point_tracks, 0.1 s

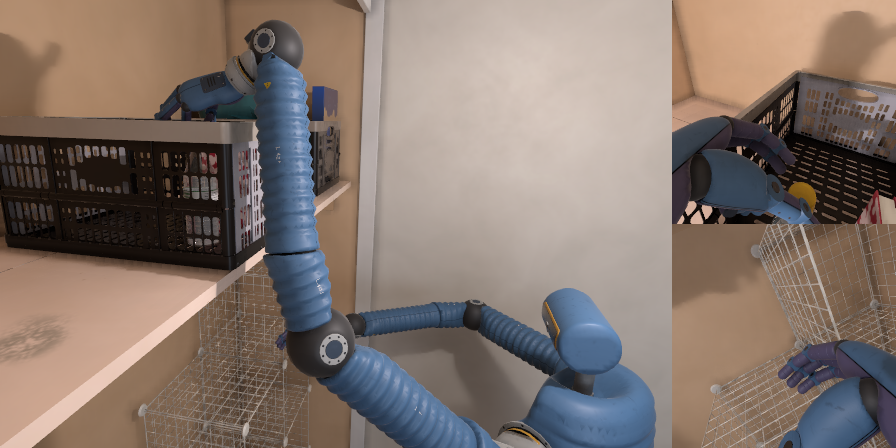R -159 427 1405, -71 50 -49, -65 -21 73, 100, tips 15 -16 141, 23 99 142, 6 99 142, -10 100 137. L -264 -176 790, -37 50 78, 87 -11 48, 65, tips 15 -1 143, 24 -82 142, 6 -82 142, -9 -31 70. Camera 1979, 2 -97 -25
0: (314.1, 327.0, 1.464)
1: (298.3, 356.8, 1.361)
2: (278.3, 341.6, 1.449)
3: (0.015, -0.016, 0.141)
4: (0.023, 0.099, 0.142)
5: (0.006, 0.099, 0.142)
6: (-0.010, 0.100, 0.137)
10: (204.0, 82.2, 0.696)
11: (218.9, 130.5, 0.810)
12: (172.6, 130.5, 0.769)
13: (0.015, -0.001, 0.143)
14: (0.024, -0.082, 0.142)
15: (0.006, -0.082, 0.142)
16: (-0.009, -0.031, 0.070)

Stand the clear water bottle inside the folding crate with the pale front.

0: (314.4, 326.9, 1.464)
1: (298.6, 356.7, 1.361)
2: (278.5, 341.4, 1.450)
3: (0.015, -0.017, 0.141)
10: (208.9, 62.9, 0.673)
11: (222.1, 111.9, 0.791)
12: (174.9, 110.9, 0.749)
13: (0.015, -0.001, 0.142)
14: (0.024, -0.081, 0.141)
